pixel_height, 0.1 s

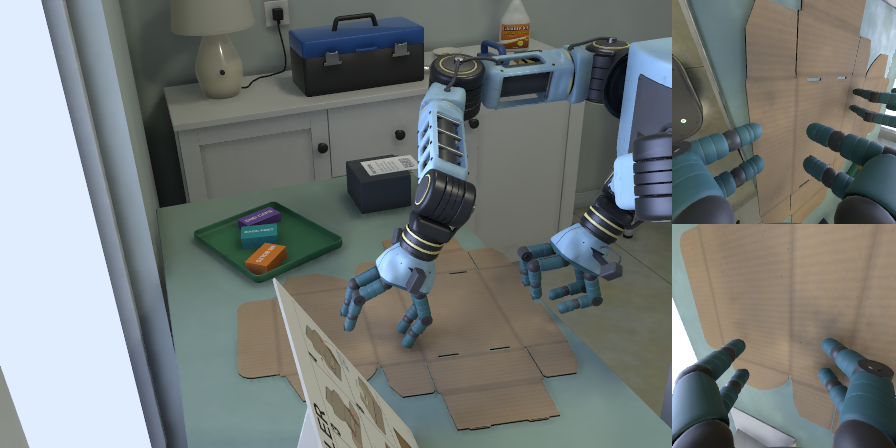R 25 621 861, -45 89 -6, 88 45 12, 79, tips 19 -48 131, 19 48 131, -19 48 131, -19 -48 131. L 276 622 902, -57 82 -7, -81 -58 -11, 38, tips 19 27 112, 19 -27 111, -19 -27 111, -19 27 111. Base. Camera 661, -3 46 89, 100 6 0

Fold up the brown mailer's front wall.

R378328030500500500501t500500500i500500500m500500500r500500500 L539300039500500500501t500500500i500500500m500500500r500500500 B500500500
